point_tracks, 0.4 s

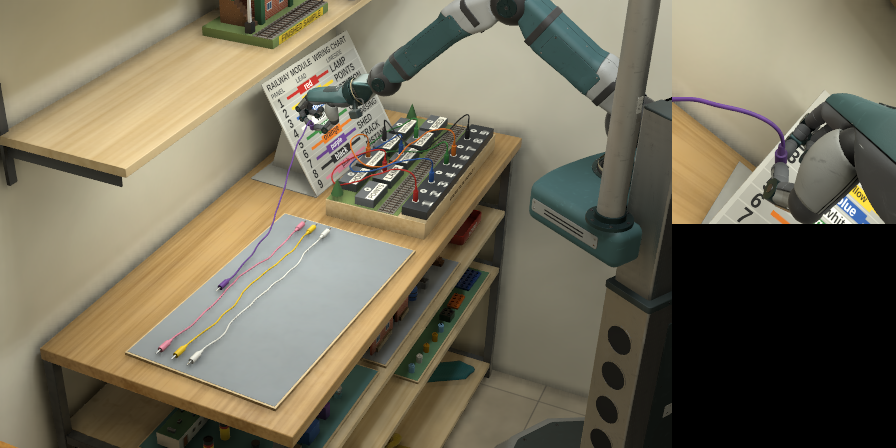R -58 -224 2465, -31 71 63, -83 -53 18, 1, tips 17 34 106, 19 57 107, 7 44 65. Base. Camera 2102, 0 -85 -52
0: (326.0, 85.9, 2.390)
1: (313.8, 129.2, 2.463)
2: (306.2, 124.6, 2.467)
3: (0.017, 0.034, 0.106)
4: (0.019, 0.057, 0.107)
5: (0.007, 0.044, 0.065)
base: (0.000, 0.000, 0.000)

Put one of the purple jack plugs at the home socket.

0: (352.3, 75.3, 2.437)
1: (333.6, 121.2, 2.487)
2: (328.5, 116.5, 2.497)
3: (0.018, 0.037, 0.105)
4: (0.019, 0.054, 0.106)
5: (0.007, 0.044, 0.066)
